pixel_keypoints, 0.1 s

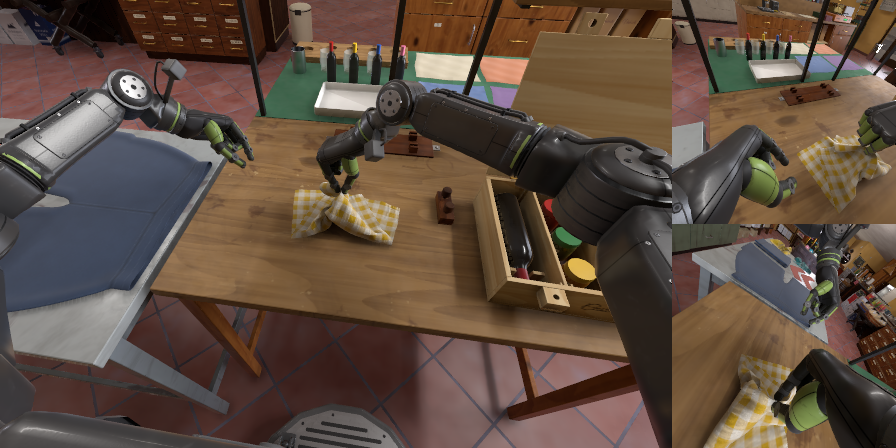R 0 -78 623, 0 65 76, -95 -24 20, 0, tips 15 30 124, 18 43 123, 6 45 62, -10 43 56, -22 42 51. L -197 -141 632, 59 73 35, -27 59 -76, 8, tips 15 -30 124, 15 -63 125, 6 -43 74, -10 -40 66, -21 -39 59. Base. Head 8 50. Camera 528, 0 -64 -77

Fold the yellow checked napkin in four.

R500378513t502518494i504485492m500500500r500500500l501499500 L367330500404406496413396504t501501500i499500500m500500500r500500499l500500500 B500500500 E500500
